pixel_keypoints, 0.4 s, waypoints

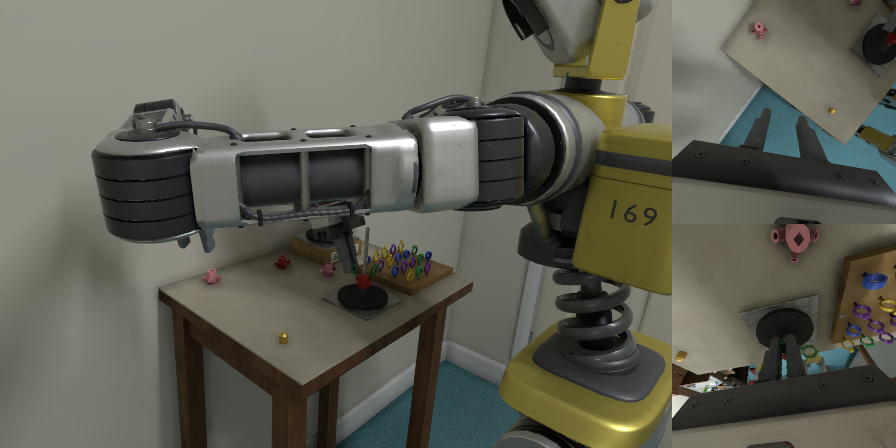R 30 87 980, 26 96 3, 67 -21 71, 8. L -229 29 775, 6 79 61, 95 14 -27, 36. Base. Camera 454, 5 -95 -31

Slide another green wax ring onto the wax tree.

R498479500507566494521557506 B500500500
